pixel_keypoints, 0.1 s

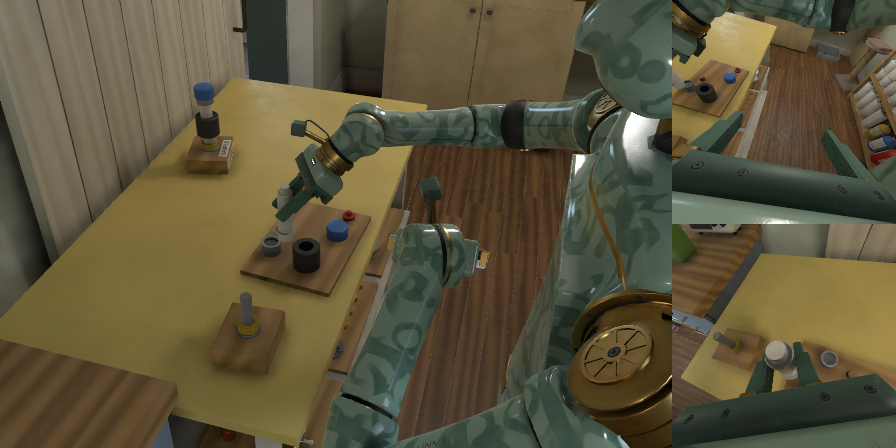R -99 -28 1220, -71 65 28, -24 -59 77, 27. L 156 37 1011, 20 -1 98, 97 17 -20, 110. Base. Camera 894, 2 -80 -60

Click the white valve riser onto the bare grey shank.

R491422463448505460442486455 L597541500 B500500500
